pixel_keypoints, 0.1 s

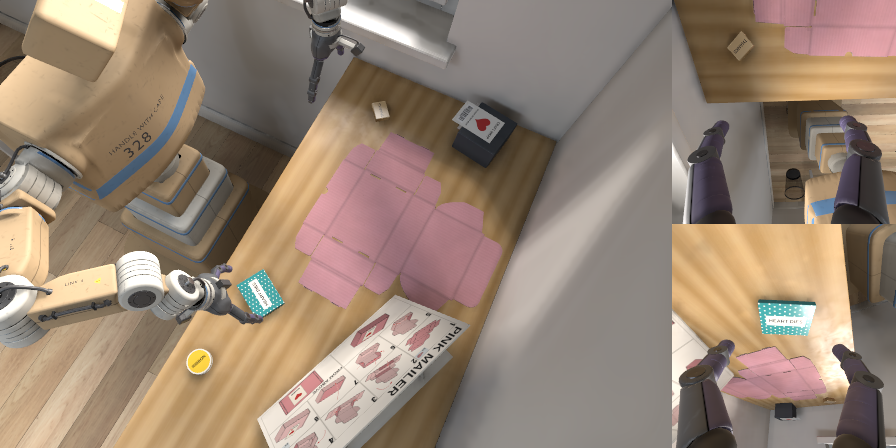R -205 152 1059, 33 13 94, -55 -78 30, 117, tips 0 -67 146, 0 66 147. L -22 -349 1121, -1 35 94, -45 83 -32, 126, tips 0 75 146, 0 -74 147. Base. Camera 1152, 1 -36 -93

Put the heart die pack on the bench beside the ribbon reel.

R383600527428639524397562525t500498500i500501500 L489219500475309500504240500
